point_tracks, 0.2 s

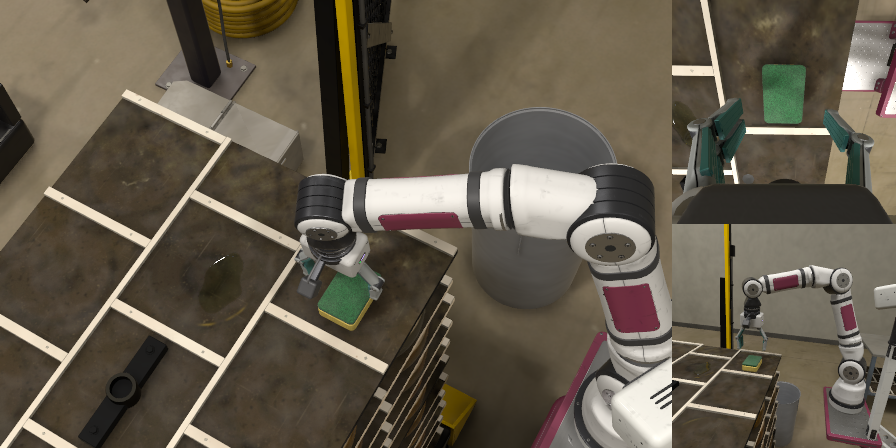R 12 77 1556, 11 40 91, 86 41 -29, 92. Camera 2621, -7 -47 -88
0: (334.3, 244.3, 1.447)
1: (310.7, 259.3, 1.572)
2: (376.6, 291.8, 1.540)

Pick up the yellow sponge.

0: (336.0, 249.4, 1.465)
1: (312.6, 263.8, 1.590)
2: (377.8, 296.0, 1.558)
